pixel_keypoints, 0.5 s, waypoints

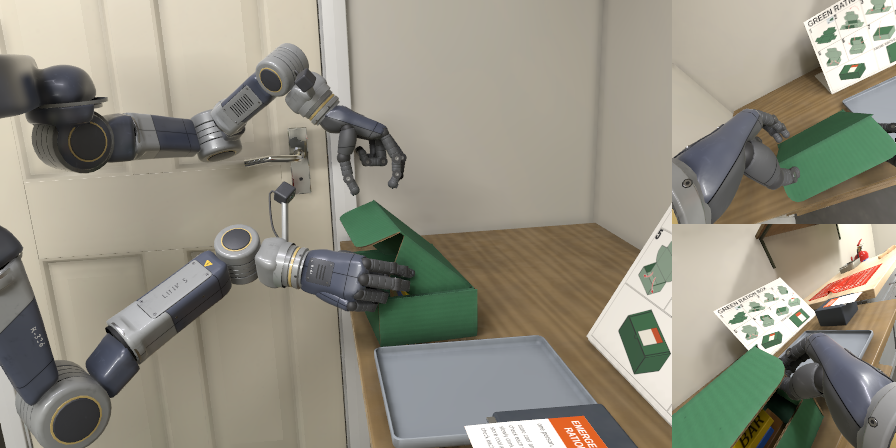R 93 78 910, 89 20 42, 42 5 -91, 0, tips 16 40 124, 25 54 126, 6 51 124, -10 43 56, -22 42 51. L 61 -67 1040, 17 98 7, -98 18 -7, 48, tips 15 -15 125, 24 -79 126, 7 -79 125, -10 -40 66, -22 -39 60. Base. Camera 1247, -6 -96 -27

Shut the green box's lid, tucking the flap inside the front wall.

R490561500560581503568585498t492529485i494478489m500498499r500499500l501499500 L537353417524474429565468426t500500500i500500500m500499500r500500500l500500500 B500500500
